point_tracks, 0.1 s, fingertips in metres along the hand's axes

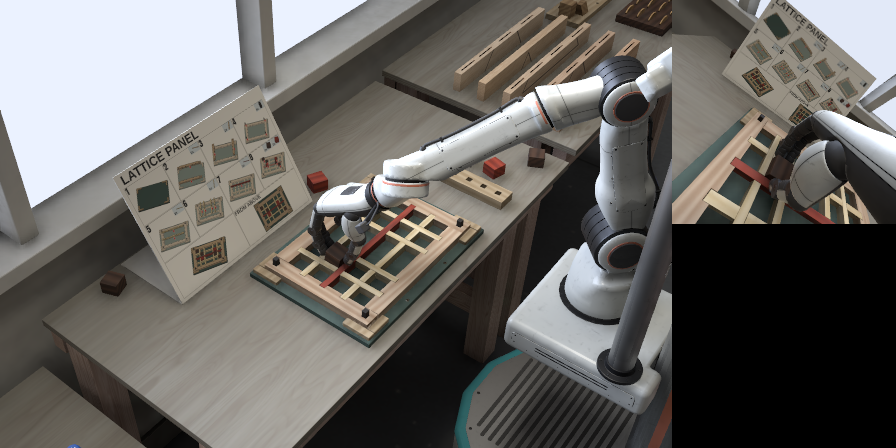R 3 57 1842, -4 74 68, -79 -43 43, 35, tips 21 38 177, 33 94 177, 9 94 177, -15 61 79, -31 59 73. Base. Camera 1318, 0 -74 -67
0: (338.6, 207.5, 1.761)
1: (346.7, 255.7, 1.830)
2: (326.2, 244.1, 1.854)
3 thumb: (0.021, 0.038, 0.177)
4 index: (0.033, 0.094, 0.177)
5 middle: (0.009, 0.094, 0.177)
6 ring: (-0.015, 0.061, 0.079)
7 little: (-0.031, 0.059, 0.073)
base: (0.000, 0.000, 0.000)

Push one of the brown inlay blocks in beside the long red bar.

0: (338.4, 208.5, 1.764)
1: (343.8, 254.9, 1.836)
2: (329.0, 246.6, 1.853)
3 thumb: (0.022, 0.054, 0.173)
4 index: (0.033, 0.088, 0.176)
5 middle: (0.009, 0.090, 0.176)
6 ring: (-0.014, 0.061, 0.080)
7 little: (-0.030, 0.059, 0.073)
